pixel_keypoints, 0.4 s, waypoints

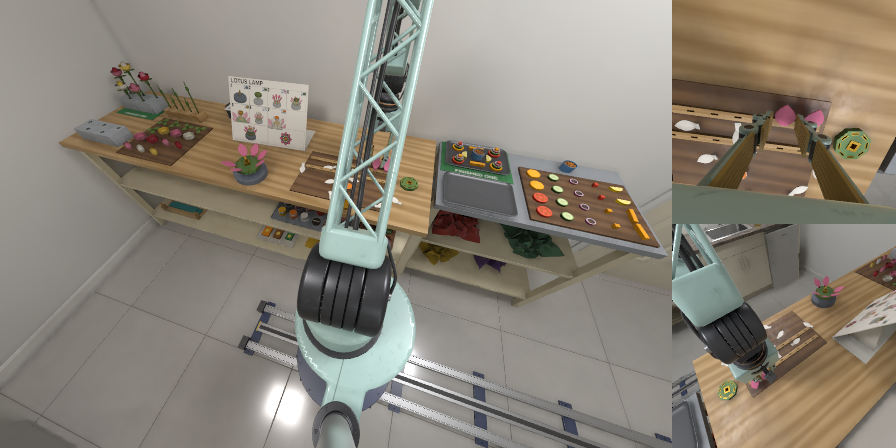R 191 -299 1055, -3 66 75, 96 24 -17, 45. Base. Camera 745, 0 -58 -81

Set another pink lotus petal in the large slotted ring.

R544368501537403497542405504
